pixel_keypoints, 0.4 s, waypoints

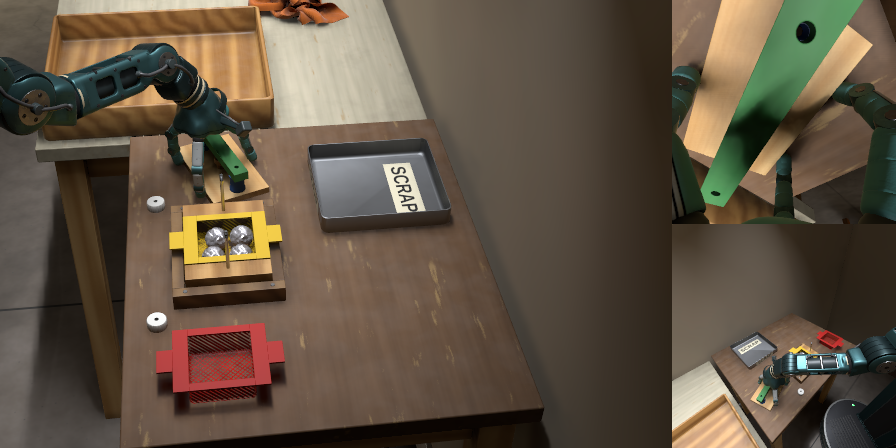R -231 -97 1738, -2 77 64, -88 29 -37, 122, tips 0 -89 149, 51 30 153, -51 30 153. Base. Camera 1061, 2 -77 -64

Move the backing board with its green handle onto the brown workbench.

R364333500413399503325437497t500501502i525514498m476514499 B500500500
